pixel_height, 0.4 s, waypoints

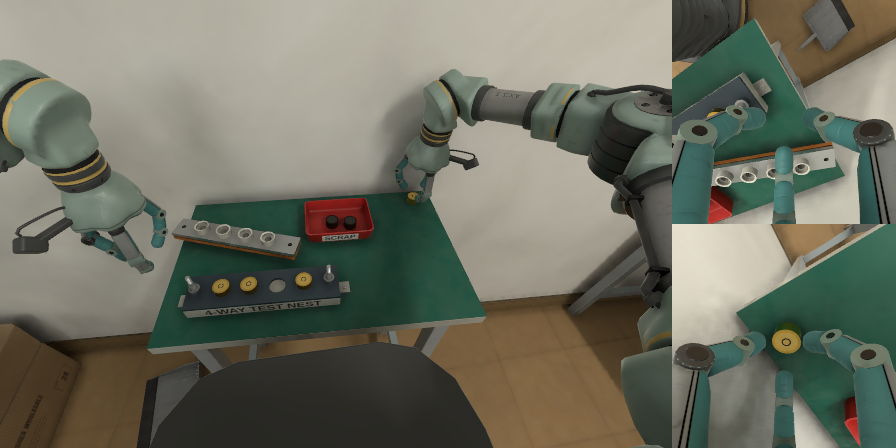R 197 457 561, -2 99 15, -82 7 -57, 39, tips 0 -27 147, 24 14 147, -24 14 146. L -315 376 295, 0 100 0, -100 0 -9, 39, tips 0 28 147, 24 -14 147, -23 -13 146. Base. Camera 502, 0 72 69, 100 0 0

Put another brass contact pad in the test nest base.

R413194021500498500499t500500500i500500500m500500500 L141252127500500500499t500500500i499500500m500500500 B500500500
